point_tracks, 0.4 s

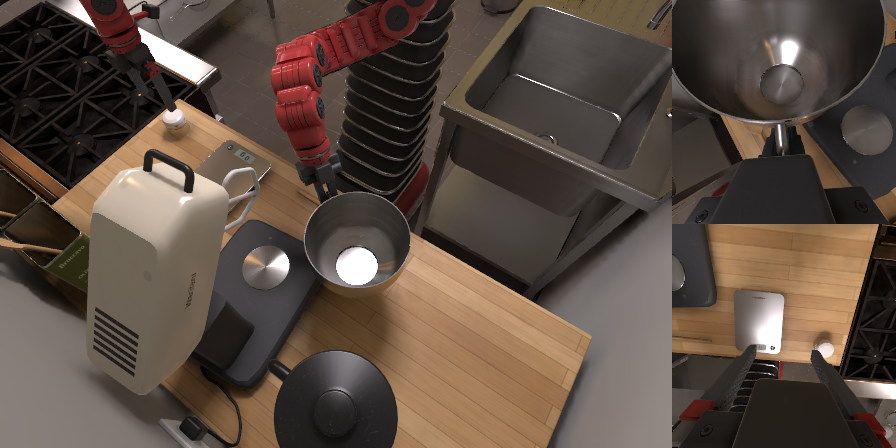R -392 -277 877, 4 48 88, -81 -50 30, 80. L -4 -20 863, 26 79 55, -89 42 -18, 10. Camera 890, -4 -48 -88
0: (128.6, 49.0, 0.771)
1: (171.3, 105.4, 0.862)
2: (140.3, 87.1, 0.892)
10: (317.3, 164.9, 0.797)
11: (327.0, 216.5, 0.861)
12: (339.4, 210.8, 0.866)

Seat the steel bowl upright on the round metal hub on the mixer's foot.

0: (128.5, 48.8, 0.772)
1: (171.2, 105.2, 0.862)
2: (140.2, 87.0, 0.892)
10: (268.5, 157.1, 0.812)
11: (280.7, 208.6, 0.874)
12: (289.9, 205.4, 0.877)
